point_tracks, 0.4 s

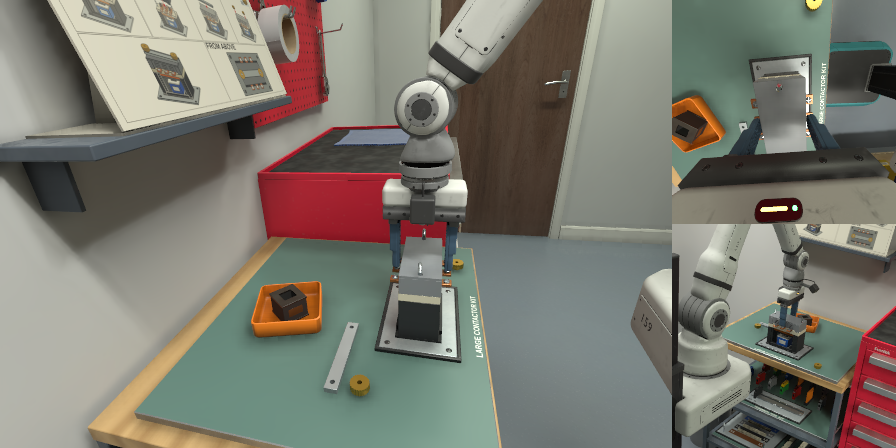R 131 54 545, 7 91 40, 96 4 -27, 65. Base. Camera 1199, -7 -91 -40
0: (423.3, 182.8, 0.497)
1: (392.8, 256.5, 0.556)
2: (450.5, 260.4, 0.534)
base: (0.000, 0.000, 0.000)

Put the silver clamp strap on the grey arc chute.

0: (423.4, 178.2, 0.495)
1: (402.5, 253.4, 0.550)
2: (440.1, 255.9, 0.535)
